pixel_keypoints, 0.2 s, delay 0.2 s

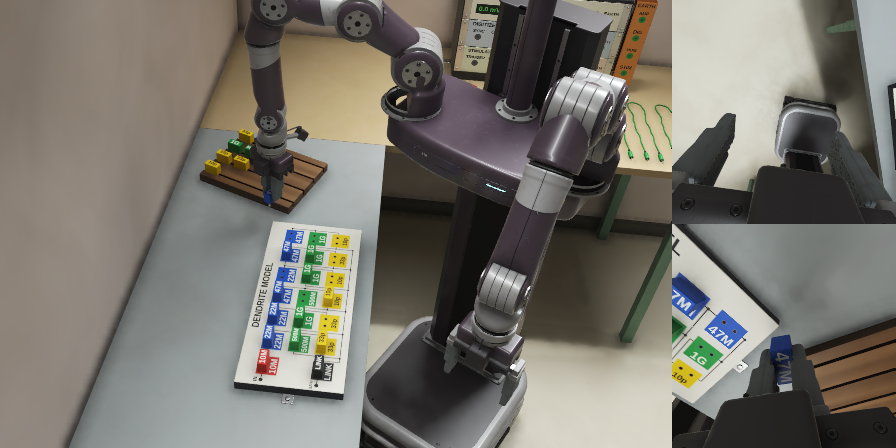R -151 -76 1795, -4 74 68, -78 -45 44, 18. L 236 257 1248, -4 74 67, -80 -43 42, 94. Base. Camera 1270, 4 -74 -67

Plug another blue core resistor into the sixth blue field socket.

R447411486452472490444469483 L653660500 B500500500
